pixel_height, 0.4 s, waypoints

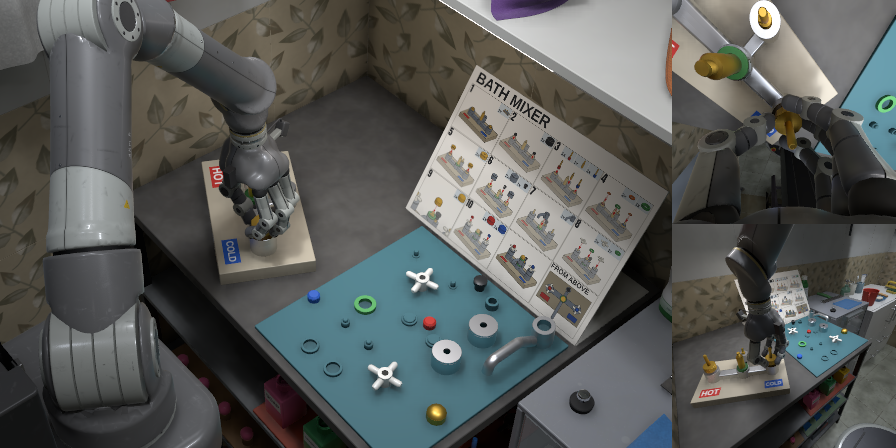R -130 1247 1267, 5 100 -3, 82 -6 -57, 31, tips 0 -23 175, 30 6 172, 0 32 179, -30 4 172. Base. Camera 1343, 0 71 71, 100 0 0

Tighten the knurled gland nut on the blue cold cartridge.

R260218097500535500485t500526487i500501500m500472492r500500500 B500500500
